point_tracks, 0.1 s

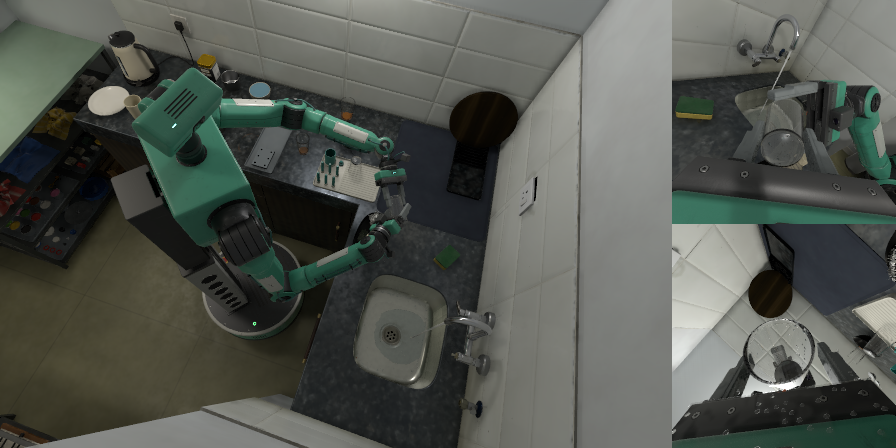R 228 -52 1271, 52 -65 55, -60 17 78, 87. L 221 -78 1267, 20 98 -6, -89 15 -44, 52. Base. Camera 2223, 4 -42 -91
0: (382.1, 230.6, 1.206)
1: (407.8, 206.0, 1.229)
2: (386.3, 211.8, 1.313)
10: (388.2, 170.2, 1.275)
11: (386.9, 203.0, 1.252)
12: (402.7, 200.6, 1.283)
base: (0.000, 0.000, 0.000)

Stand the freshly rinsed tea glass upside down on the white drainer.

0: (382.1, 230.6, 1.206)
1: (407.8, 206.0, 1.230)
2: (386.3, 211.8, 1.313)
10: (388.2, 170.0, 1.275)
11: (388.0, 202.6, 1.254)
12: (401.6, 200.6, 1.281)
